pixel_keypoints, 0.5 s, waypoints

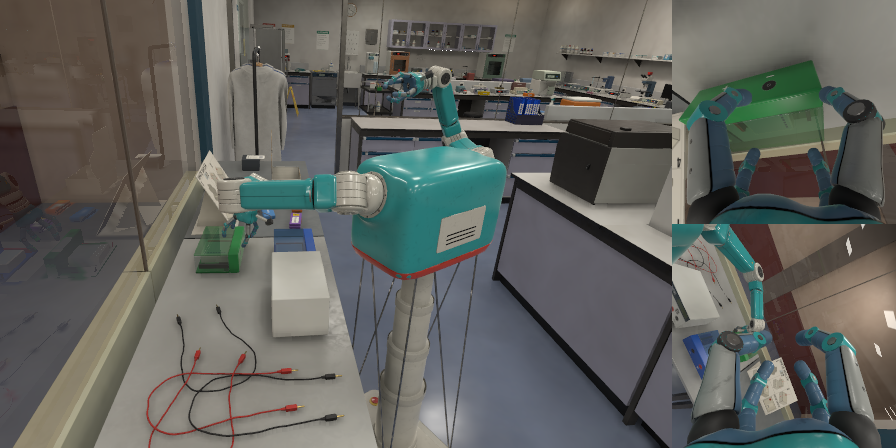R 188 -460 1436, -87 35 -36, -50 -64 59, 39, tips 0 -27 123, 26 0 123, 0 26 123, -26 0 123. L -357 39 1523, -41 80 43, 51 60 -62, 94, tips 0 56 123, 52 0 123, 0 -51 123, -51 0 123. Base. Camera 813, 5 -91 -41

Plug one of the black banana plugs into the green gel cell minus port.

R581288499559306497547293502t500500500i501500500m500501500r499500500 L394504406387556422389532420t500486500i478500500m500522500r522500500 B500500500
